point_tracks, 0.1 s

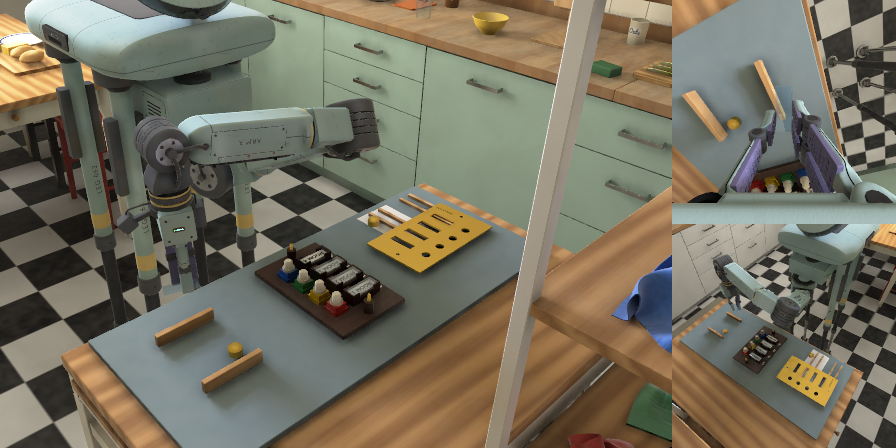R -252 90 1108, 2 85 53, -36 -49 80, 19. Base. Camera 770, 1 -85 -53
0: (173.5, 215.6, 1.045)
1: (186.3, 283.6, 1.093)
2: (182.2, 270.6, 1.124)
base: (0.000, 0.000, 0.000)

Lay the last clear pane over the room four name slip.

0: (212.2, 204.1, 1.080)
1: (225.0, 267.6, 1.135)
2: (219.5, 258.7, 1.157)
